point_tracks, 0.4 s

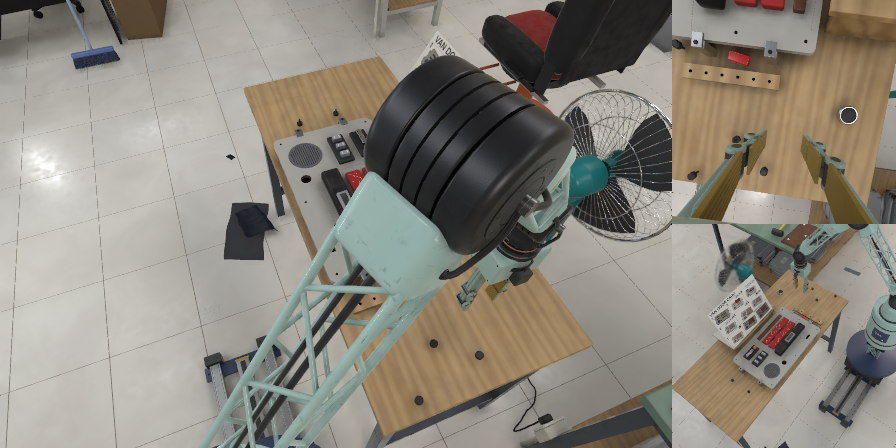R 345 173 1008, -2 58 81, 93 -28 22, 68. Base. Camera 1036, 0 -57 -82
0: (494.6, 270.6, 0.911)
1: (462.4, 300.8, 0.999)
2: (493.8, 289.1, 1.018)
base: (0.000, 0.000, 0.000)

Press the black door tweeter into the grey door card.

0: (519.0, 244.1, 0.951)
1: (486.4, 274.9, 1.041)
2: (516.3, 263.9, 1.059)
